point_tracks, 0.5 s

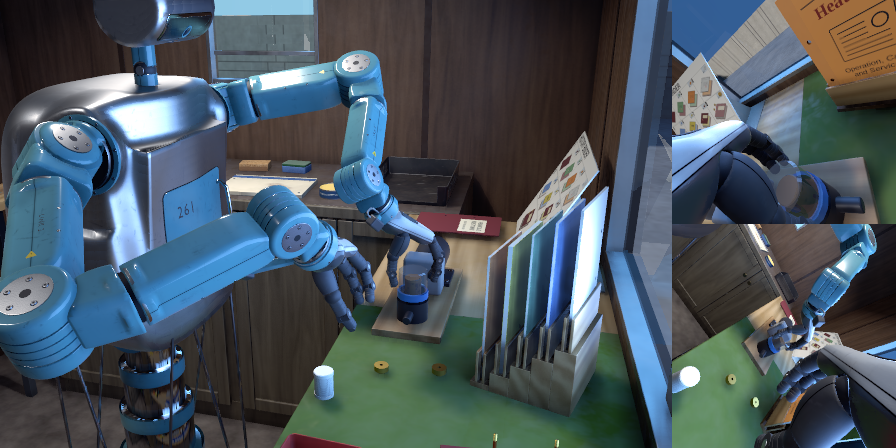R 28 120 929, 38 86 34, 29 -46 84, 50, tips 15 15 124, 21 79 125, 4 80 125. L 147 101 1232, 2 94 33, -95 12 -28, 65, tips 15 -7 124, 21 -86 125, 4 -86 125. Base. Camera 602, -2 -94 -33
0: (321.9, 235.3, 0.888)
1: (348.0, 321.6, 0.900)
2: (360.9, 293.5, 0.958)
3: (0.015, 0.015, 0.124)
4: (0.021, 0.079, 0.125)
5: (0.004, 0.080, 0.125)
10: (414.3, 216.3, 1.192)
11: (392.2, 279.6, 1.220)
12: (433.4, 273.3, 1.244)
13: (0.015, -0.007, 0.124)
14: (0.021, -0.086, 0.125)
15: (0.004, -0.086, 0.125)
base: (0.000, 0.000, 0.000)

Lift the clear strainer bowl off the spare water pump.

0: (322.0, 235.0, 0.889)
1: (348.0, 321.3, 0.900)
2: (361.0, 293.3, 0.959)
3: (0.015, 0.014, 0.124)
4: (0.021, 0.080, 0.125)
10: (414.0, 216.8, 1.194)
11: (394.7, 271.0, 1.261)
12: (430.8, 283.0, 1.207)
15: (0.004, -0.087, 0.125)
